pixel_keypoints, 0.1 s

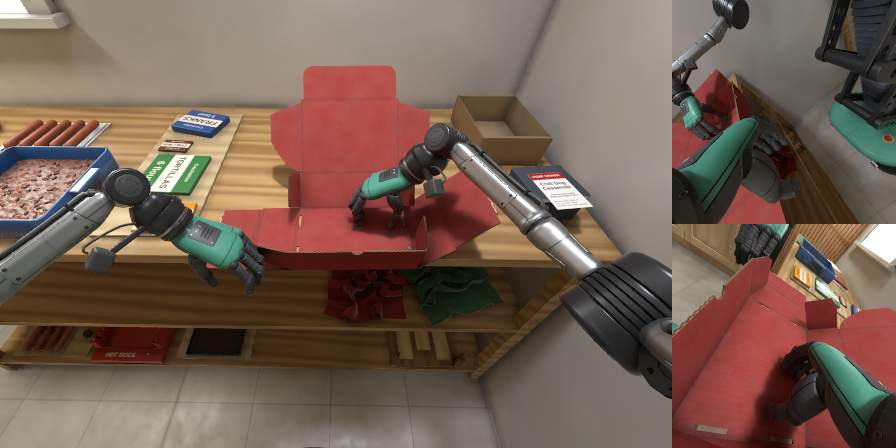R 87 -5 655, 2 71 70, -98 -13 15, 53, tips 15 13 125, 22 83 125, 4 79 125, -12 82 122, -27 84 110. L -187 106 534, 1 68 73, -99 -10 10, 53, tips 15 -13 124, 21 -81 126, 4 -81 125, -12 -82 122, -27 -84 109. Base. Head 3 43. Camera 1345, 0 -68 -73

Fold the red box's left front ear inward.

R543434519557505512521498515t500500500i499499500m499512503r500500500l500500500 L393494564392557550427564552t500499500i500500500m500501499r500501500l499500500 B500500500
